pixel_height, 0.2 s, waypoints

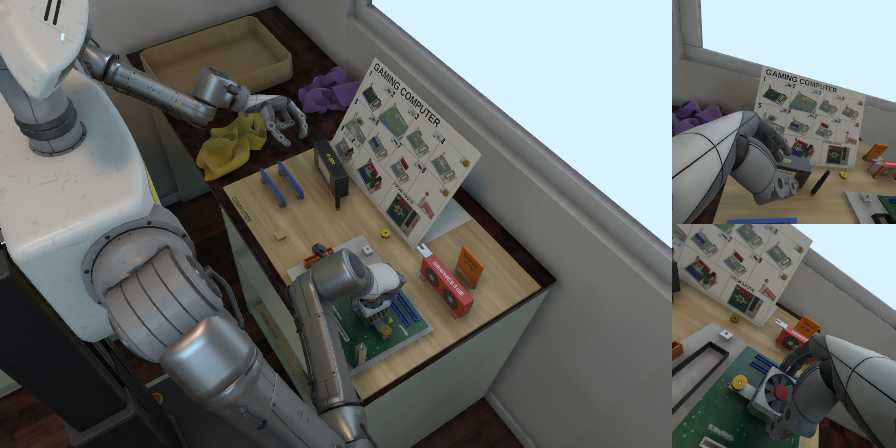R 80 1022 584, -8 100 3, 87 5 48, 71, tips 11 7 134, 26 94 136, 7 94 135, -11 43 68. L -104 947 1002, 52 64 -57, -74 0 -67, 32, tips 15 -26 134, 26 -75 135, 7 -75 136, -11 -44 71. Base. Camera 1133, 0 79 61, 100 0 0

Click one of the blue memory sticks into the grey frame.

R371295110500500500499t500501500i499501500m500501500r500500503 L293136185500500500499t500501500m500500500r500500500 B500500500
